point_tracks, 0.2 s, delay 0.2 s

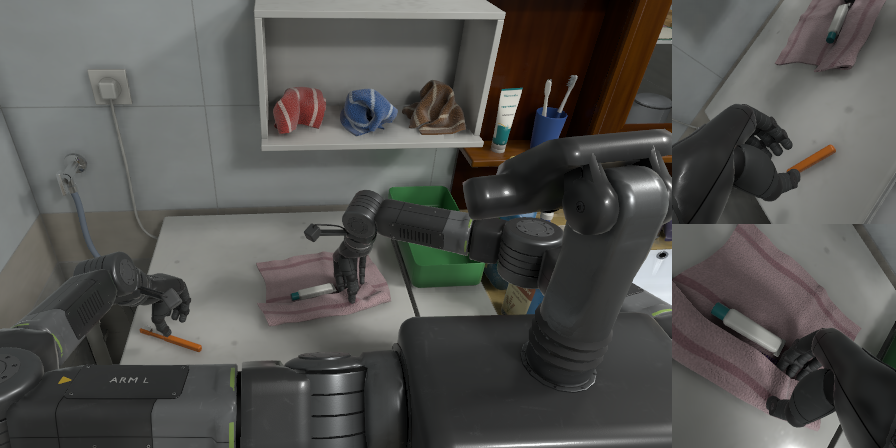R 26 151 1102, 8 97 23, -29 -20 94, 34, tips 15 23 125, 21 72 125, 4 71 125, -12 72 121, -27 73 110. L -312 190 968, -4 82 57, -34 53 -78, 26, tips 15 -26 124, 21 -67 126, 4 -67 125, -13 -67 121, -27 -70 109. Base. Camera 786, 3 -82 -58
0: (342.6, 239.1, 1.074)
1: (350.9, 296.1, 1.076)
2: (343.3, 288.0, 1.127)
3: (0.015, 0.023, 0.125)
4: (0.021, 0.072, 0.125)
5: (0.004, 0.071, 0.125)
6: (-0.012, 0.072, 0.121)
7: (-0.027, 0.073, 0.110)
10: (162.3, 274.4, 0.900)
11: (165.2, 330.2, 0.951)
12: (179.3, 313.9, 0.986)
13: (0.015, -0.026, 0.124)
14: (0.021, -0.067, 0.126)
15: (0.004, -0.067, 0.125)
16: (-0.013, -0.067, 0.121)
17: (-0.027, -0.070, 0.109)
base: (0.000, 0.000, 0.000)

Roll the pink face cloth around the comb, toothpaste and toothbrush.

0: (343.1, 239.6, 1.071)
1: (350.9, 296.2, 1.077)
2: (344.2, 289.1, 1.121)
3: (0.015, 0.028, 0.125)
4: (0.021, 0.068, 0.125)
5: (0.004, 0.067, 0.125)
6: (-0.012, 0.069, 0.121)
7: (-0.027, 0.070, 0.110)
10: (162.3, 274.4, 0.900)
11: (165.2, 330.1, 0.951)
12: (179.2, 313.9, 0.986)
15: (0.004, -0.068, 0.126)
